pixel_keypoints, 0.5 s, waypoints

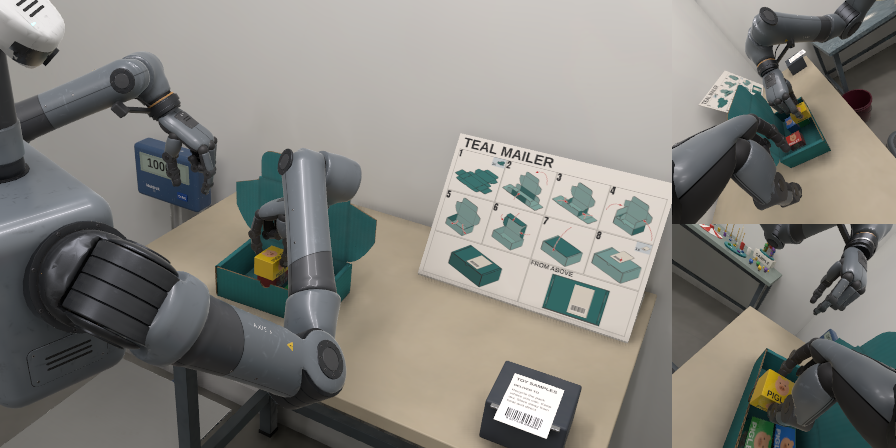R -115 54 1332, -11 86 50, -78 -39 49, 22, tips 17 20 124, 26 72 125, 6 45 64, -14 43 56. L -273 -80 1383, -7 88 47, -96 -18 20, 29, tips 17 -15 123, 26 -77 125, 6 -44 75, -13 -40 66. Base. Camera 801, 5 -88 -48

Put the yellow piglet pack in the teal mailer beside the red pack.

R431497536432582538420574531t502510499i499491498m500500500r500500500 L355347500344433500369439499t500500500i500500500m500500500r500500500 B500500500
